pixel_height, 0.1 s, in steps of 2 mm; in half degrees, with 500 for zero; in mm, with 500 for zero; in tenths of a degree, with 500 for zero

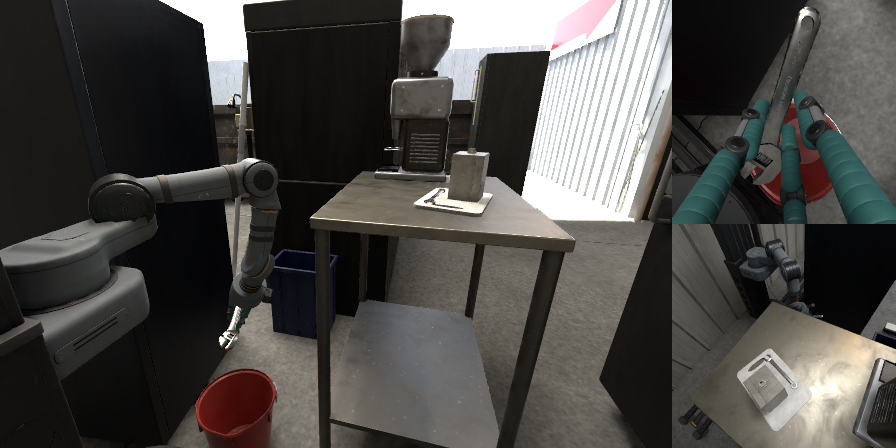R -327 631 874, -38 85 35, 48 -14 86, 33. Base. Camera 1101, 0 32 95, 100 0 0

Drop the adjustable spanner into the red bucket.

R232336210519474498467 B500500500
